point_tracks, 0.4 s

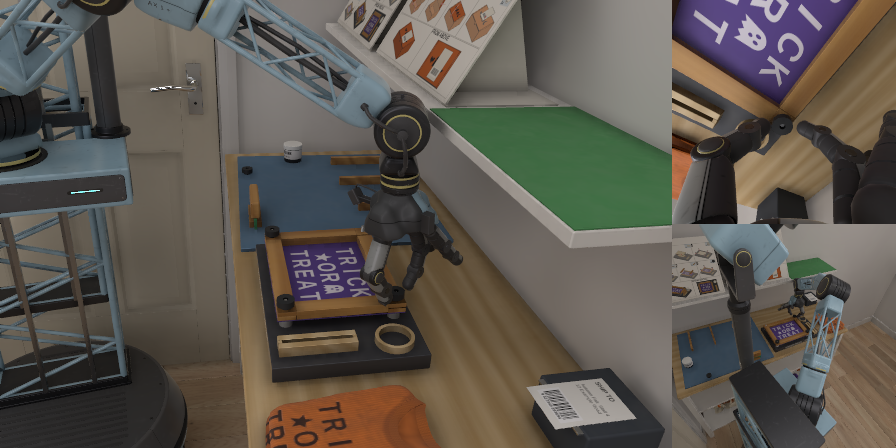R 103 101 989, 3 89 46, 72 -33 61, 35, tips 0 -31 176, 30 125 157, 0 28 178, -30 122 159. Base. Camera 621, 4 -89 -45
0: (397.9, 219.5, 0.935)
1: (385.4, 290.2, 0.973)
2: (407.2, 277.1, 1.006)
3: (0.000, -0.031, 0.176)
4: (0.030, 0.125, 0.157)
5: (0.000, 0.028, 0.178)
6: (-0.030, 0.122, 0.159)
base: (0.000, 0.000, 0.000)

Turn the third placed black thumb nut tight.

0: (397.6, 220.4, 0.935)
1: (396.5, 293.4, 0.966)
2: (395.9, 275.2, 1.015)
4: (0.030, 0.124, 0.157)
6: (-0.030, 0.126, 0.156)
